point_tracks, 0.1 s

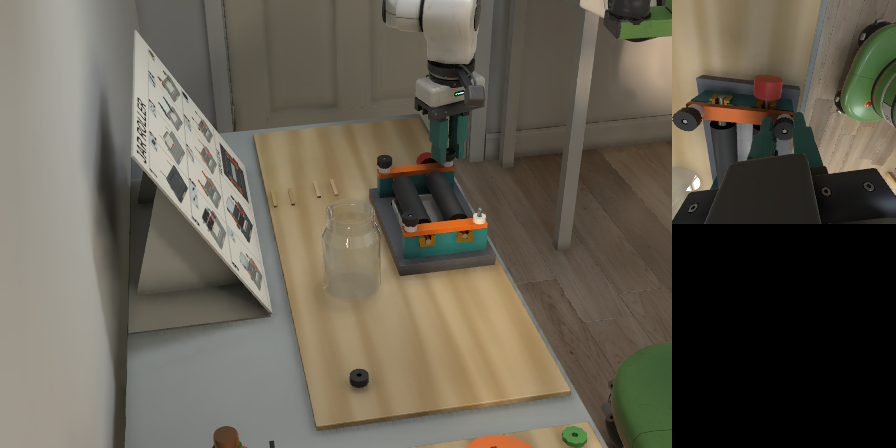R 173 -114 1480, 2 84 54, 89 -27 38, 22. Base. Camera 796, -3 -84 -54
0: (449.6, 78.4, 1.416)
1: (435.2, 153.0, 1.473)
2: (457.7, 146.7, 1.488)
base: (0.000, 0.000, 0.000)

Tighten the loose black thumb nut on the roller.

0: (449.5, 78.2, 1.415)
1: (435.7, 149.9, 1.480)
2: (457.2, 149.6, 1.479)
